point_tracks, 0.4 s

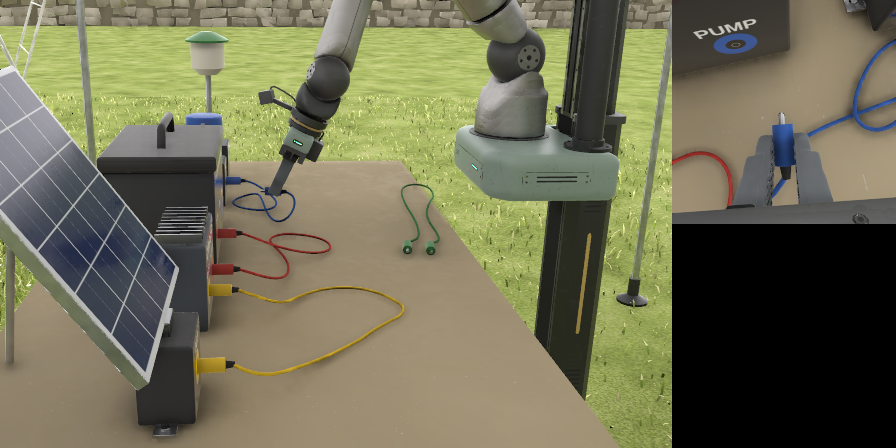R -111 -69 1436, -44 85 29, 4 -31 95, 14. Base. Camera 1230, 2 -95 -31
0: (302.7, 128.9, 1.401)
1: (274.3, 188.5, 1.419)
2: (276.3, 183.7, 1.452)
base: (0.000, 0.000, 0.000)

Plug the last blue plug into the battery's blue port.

0: (290.4, 141.5, 1.390)
1: (262.9, 201.4, 1.409)
2: (262.8, 198.4, 1.428)
